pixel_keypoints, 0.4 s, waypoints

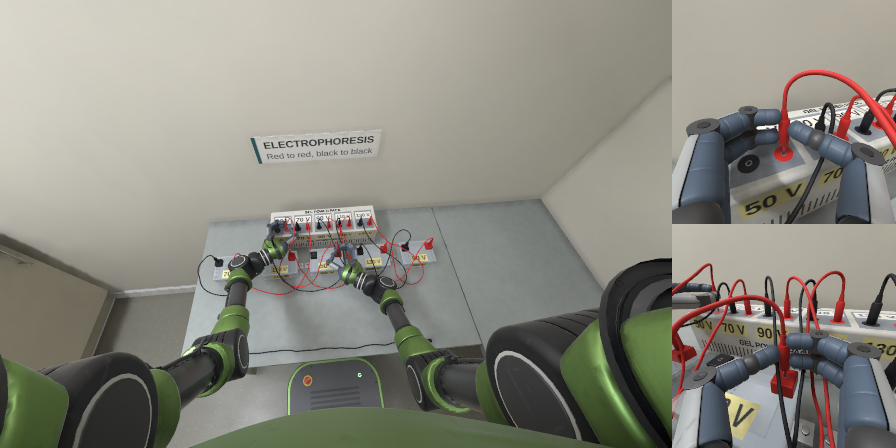R 5 87 959, -43 -76 50, 90 -39 18, 6, tips 0 -12 128, 12 10 130, -12 11 130. L -190 -3 972, 27 -79 55, 96 26 -9, 6, tips 0 12 129, 12 -11 130, -12 -11 131. Base. Camera 1771, 0 -55 -84

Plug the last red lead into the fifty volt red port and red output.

R515572502498534503502531501t500504498i500497499m500497498 L438537499452500505448498504t500498499i500503499m500503498
